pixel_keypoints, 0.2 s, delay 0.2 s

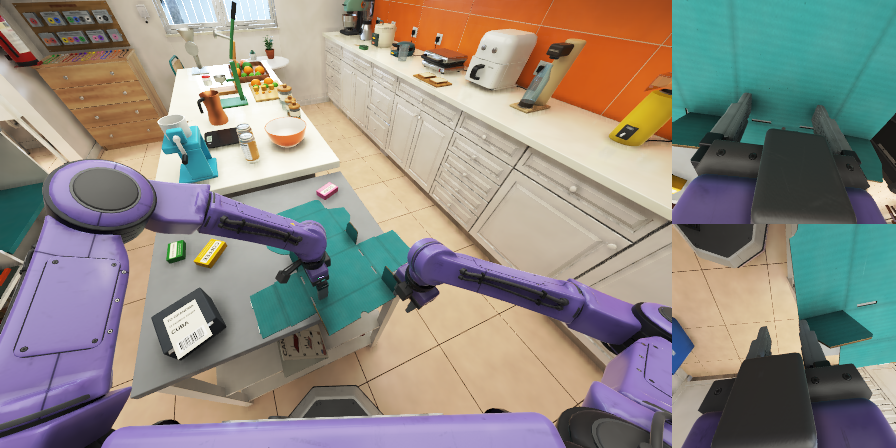R 188 205 611, -2 63 78, -48 -69 54, 42. L -61 174 676, 0 66 75, 47 66 -58, 88. Base. Head -2 49. Camera 1497, 0 -66 -75

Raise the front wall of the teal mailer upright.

R580563479568600509553566495 L476554511488610507472564513 B500500500
